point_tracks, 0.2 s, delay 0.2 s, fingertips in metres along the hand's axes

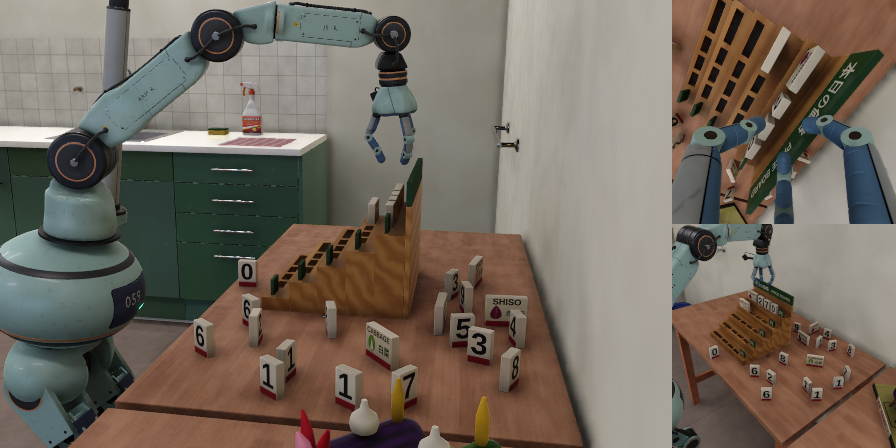R 130 -146 1502, 7 96 29, 99 -3 -14, 48, tips 0 -32 147, 28 16 146, -28 16 147. Base. Camera 1333, 0 -97 -24
0: (393.2, 98.0, 1.468)
1: (380.0, 155.3, 1.507)
2: (412.0, 153.8, 1.497)
3 thumb: (0.000, -0.032, 0.147)
4 index: (0.028, 0.016, 0.146)
5 middle: (-0.028, 0.016, 0.147)
base: (0.000, 0.000, 0.000)

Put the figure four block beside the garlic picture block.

0: (398.5, 90.4, 1.442)
1: (386.3, 149.3, 1.480)
2: (419.1, 146.7, 1.471)
5 middle: (-0.028, 0.016, 0.146)
